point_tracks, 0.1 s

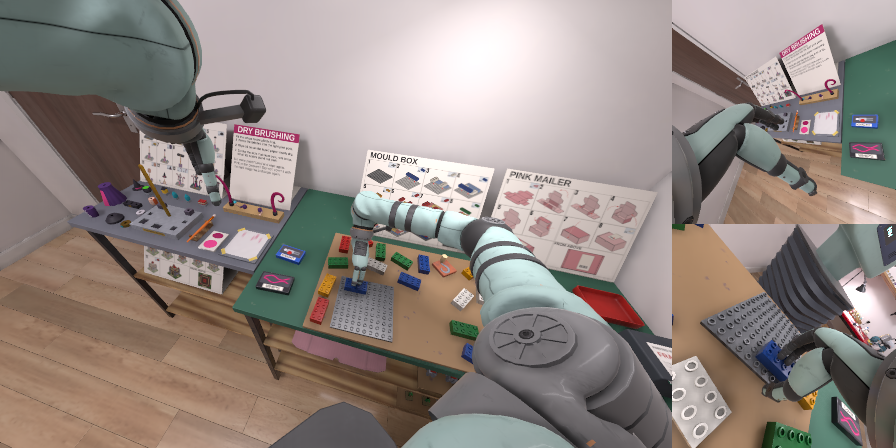R 66 151 659, -6 75 65, -20 63 -75, 38, tips 12 12 105, 18 63 105, 4 63 103. L -196 -65 348, -6 74 67, 52 60 -61, 81, tips 13 10 103, 18 -89 104, 3 -90 105. Base. Camera 595, 5 -74 -67
0: (363.3, 246.3, 0.580)
1: (358.5, 266.5, 0.680)
2: (356.1, 282.5, 0.637)
3: (0.012, 0.012, 0.105)
4: (0.018, 0.063, 0.105)
5: (0.004, 0.063, 0.103)
10: (176.1, 94.2, 0.268)
11: (214.6, 198.2, 0.317)
12: (203.5, 166.8, 0.379)
13: (0.013, 0.010, 0.103)
14: (0.018, -0.089, 0.104)
15: (0.003, -0.090, 0.105)
base: (0.000, 0.000, 0.000)

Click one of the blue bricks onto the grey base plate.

0: (363.1, 246.0, 0.582)
1: (358.5, 265.6, 0.685)
2: (355.8, 283.0, 0.637)
3: (0.013, 0.012, 0.105)
4: (0.017, 0.069, 0.105)
5: (0.003, 0.069, 0.107)
10: (178.4, 94.2, 0.271)
11: (216.0, 197.1, 0.321)
12: (204.8, 166.2, 0.383)
